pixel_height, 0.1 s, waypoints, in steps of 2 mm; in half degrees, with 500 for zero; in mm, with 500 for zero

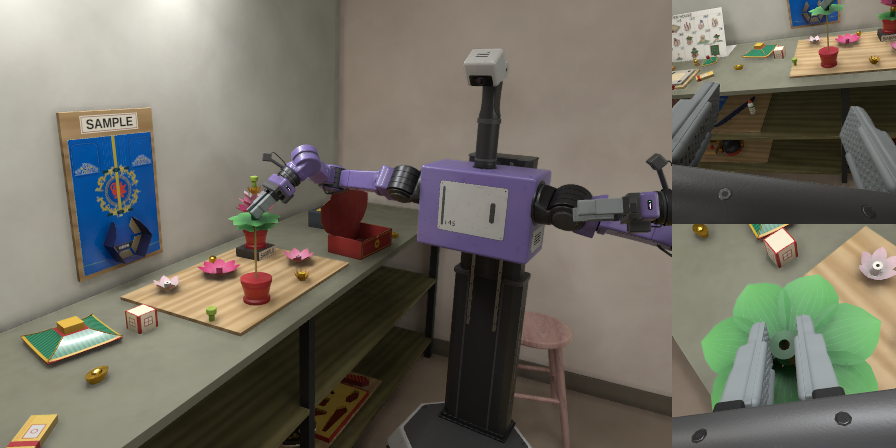R -223 365 1404, -68 64 -37, -48 0 88, 21. L 488 246 984, -94 15 31, 34 35 87, 94. Camera 1446, 0 27 96, 100 -2 0

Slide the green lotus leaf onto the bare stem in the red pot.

R254221526500499500496 L581211600500499500500
